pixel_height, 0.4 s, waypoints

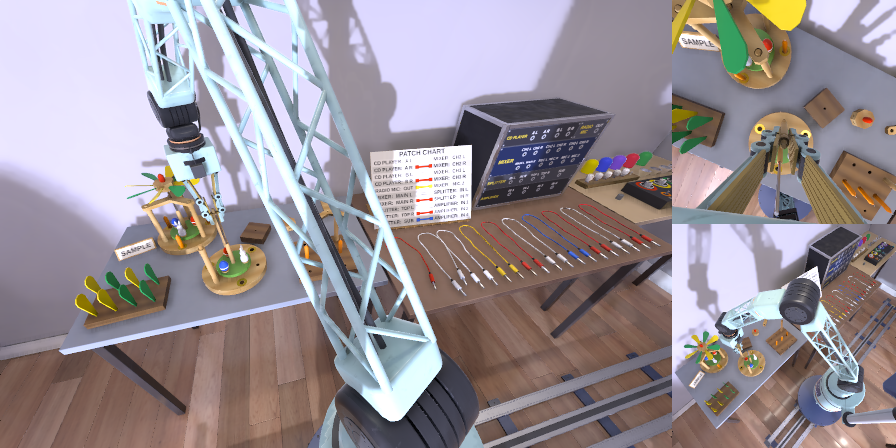R -398 528 676, 0 100 0, 85 0 52, 16. Base. Camera 722, 0 64 77, 100 0 0

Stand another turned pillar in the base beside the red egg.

R215215191500500500493 B500500500
